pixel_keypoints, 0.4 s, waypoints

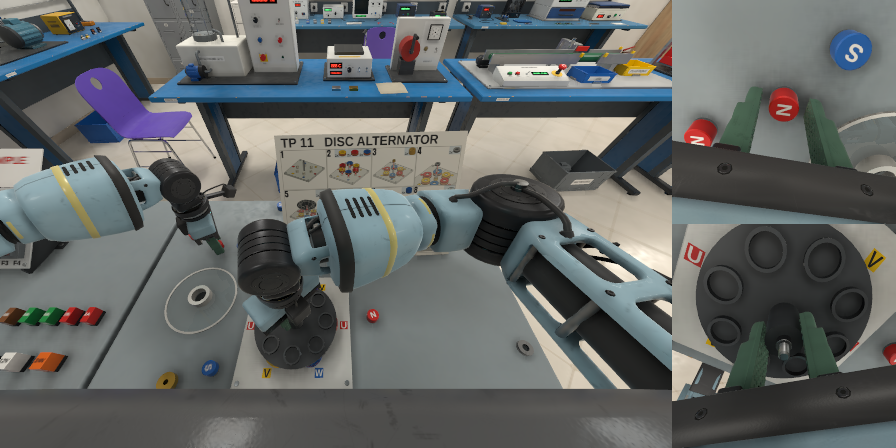R -81 175 436, 1 65 76, 71 -54 46, 29. L -314 51 605, 0 65 76, 50 66 -56, 39. Base. Head 0 50. Camera 517, 0 -64 -77

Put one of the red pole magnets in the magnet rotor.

R446596501444654493470618509 L360481500382534512380521489 B500500500
